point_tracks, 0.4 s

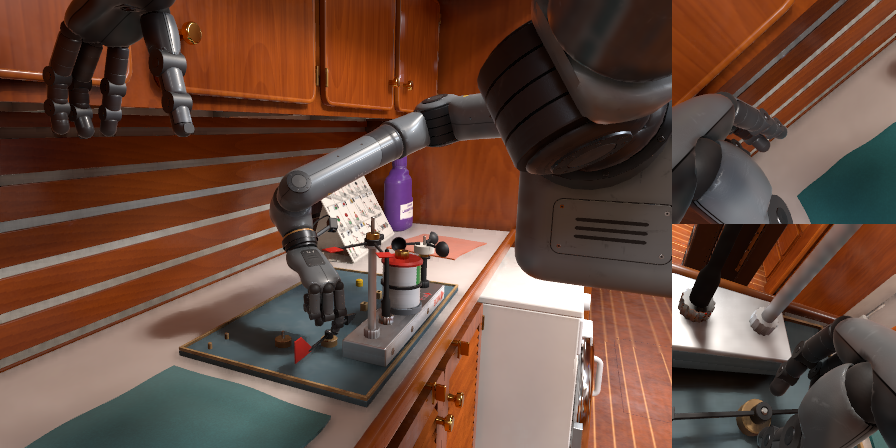R -20 175 849, 0 98 20, 49 18 -86, 14, tips 17 25 124, 25 68 125, 6 44 75, -13 40 67. L -182 -93 436, 0 98 20, 87 10 -49, 96, tips 17 13 122, 29 -106 123, 6 -107 125, -18 -107 121. Base. Camera 390, -1 -98 -20
0: (323.3, 256.4, 0.825)
1: (319.4, 318.2, 0.864)
2: (328.4, 325.1, 0.834)
3: (0.017, 0.025, 0.124)
4: (0.025, 0.068, 0.125)
5: (0.006, 0.044, 0.075)
6: (-0.013, 0.040, 0.067)
10: (122.7, -21.5, 0.411)
11: (179.8, 120.5, 0.407)
12: (95.5, 121.4, 0.464)
13: (0.017, 0.013, 0.122)
14: (0.029, -0.106, 0.123)
15: (0.006, -0.107, 0.125)
16: (-0.018, -0.107, 0.121)
base: (0.000, 0.000, 0.000)

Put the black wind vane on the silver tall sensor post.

0: (325.5, 264.2, 0.829)
1: (323.2, 326.7, 0.862)
2: (329.1, 331.3, 0.843)
3: (0.017, 0.032, 0.124)
4: (0.025, 0.059, 0.125)
5: (0.006, 0.044, 0.074)
6: (-0.013, 0.040, 0.068)
10: (123.5, -21.5, 0.412)
11: (180.3, 120.3, 0.408)
12: (96.1, 121.2, 0.465)
